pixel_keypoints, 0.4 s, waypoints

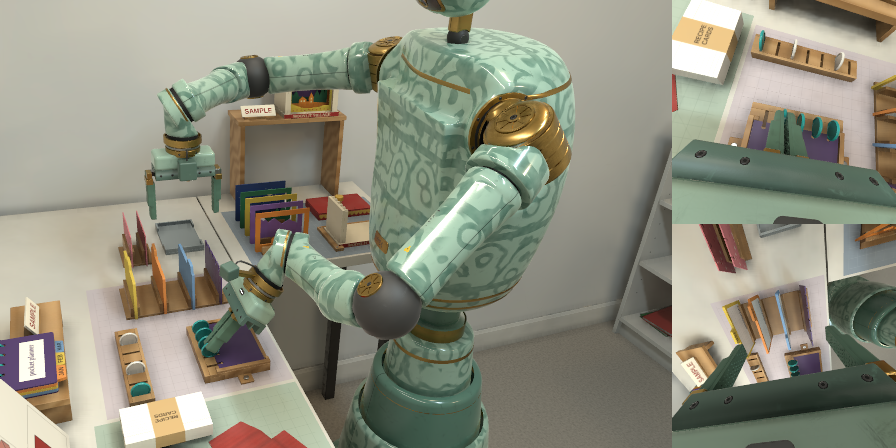R -296 -30 1257, -8 89 45, 91 -12 39, 110. L -215 208 1126, -65 76 9, -40 -44 81, 3. Base. Camera 1546, 8 -89 -44

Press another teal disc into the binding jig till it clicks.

R347390500 L421602504376674502379682505 B500500500
